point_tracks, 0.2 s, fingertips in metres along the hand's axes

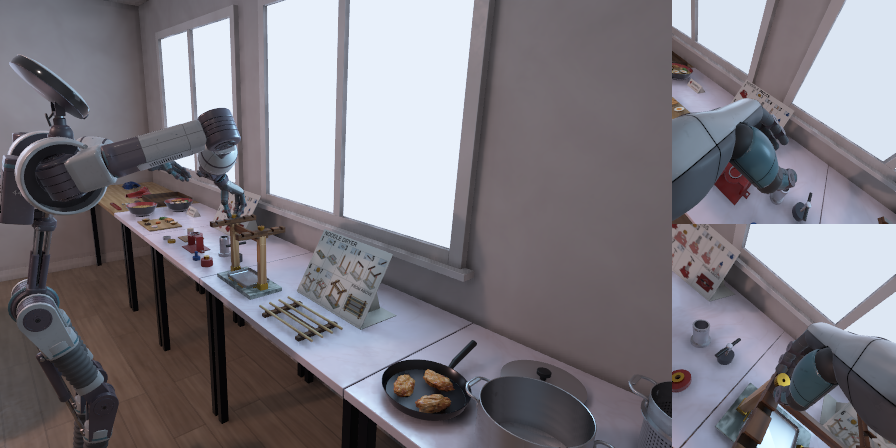R -473 -50 1965, -2 97 26, 63 -19 75, 21, tips 21 36 153, 34 77 155, 9 77 155. L -770 -237 2165, 80 60 8, -9 25 -96, 47, tips 21 -24 153, 30 -91 155, 6 -91 154. Base. Camera 1577, 3 -97 -26
0: (231.3, 186.4, 1.934)
1: (228.8, 212.8, 1.950)
2: (235.9, 211.4, 1.981)
3 thumb: (0.021, 0.036, 0.153)
4 index: (0.034, 0.077, 0.155)
5 middle: (0.009, 0.077, 0.155)
10: (163.7, 161.9, 2.155)
11: (180.4, 177.3, 2.133)
12: (186.1, 175.4, 2.197)
13 thumb: (0.021, -0.024, 0.153)
14 index: (0.030, -0.091, 0.155)
15 middle: (0.006, -0.091, 0.154)
base: (0.000, 0.000, 0.000)

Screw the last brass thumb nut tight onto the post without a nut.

0: (231.3, 186.4, 1.935)
1: (230.1, 212.6, 1.956)
2: (234.6, 211.7, 1.975)
3 thumb: (0.022, 0.042, 0.152)
4 index: (0.033, 0.075, 0.154)
5 middle: (0.009, 0.073, 0.154)
10: (163.6, 161.9, 2.155)
11: (180.3, 177.3, 2.133)
12: (186.0, 175.4, 2.197)
